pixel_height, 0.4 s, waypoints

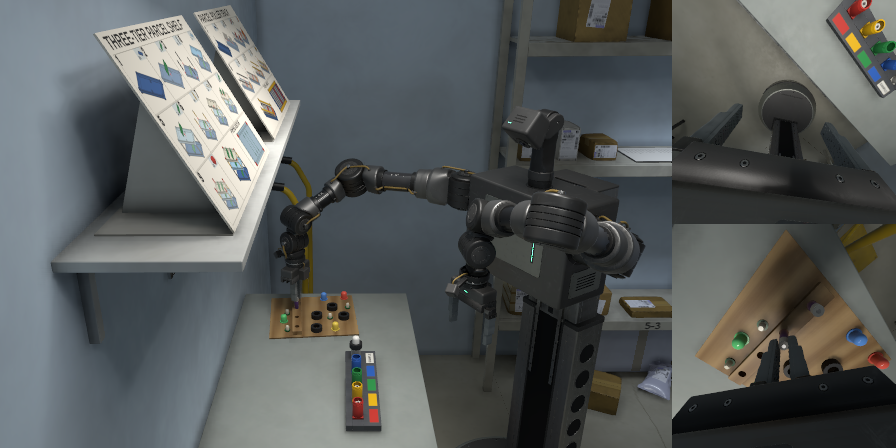R -143 994 1813, 0 100 0, 50 0 87, 13. L 316 774 1249, 0 100 0, -50 0 87, 110. Base. Camera 1060, 0 37 93, 100 1 0

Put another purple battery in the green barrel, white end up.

R296281122500500500497 L469327286 B500500500
